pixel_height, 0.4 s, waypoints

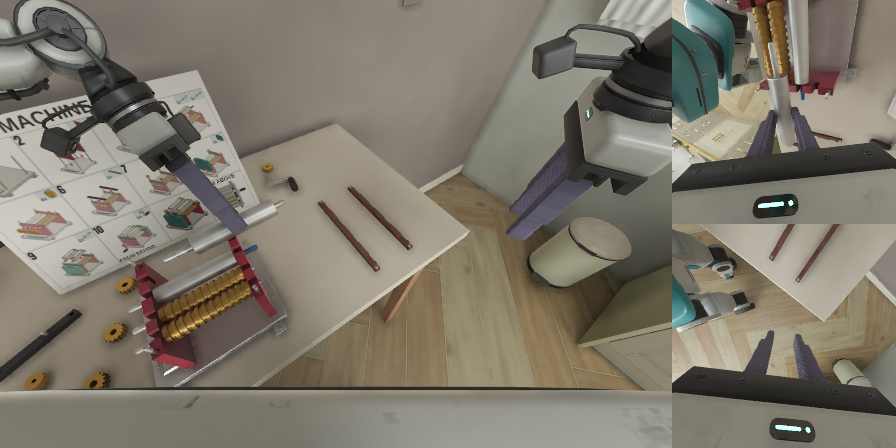R 270 275 216, 0 100 0, 47 0 88, 37. L -163 307 236, 46 84 -27, -49 50 72, 30. Base. Head 0 53. Camera 492, 0 80 60, 100 0 0

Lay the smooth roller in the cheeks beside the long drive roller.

R520218217500500500500 L181236168485501491470 B500500500 E500500
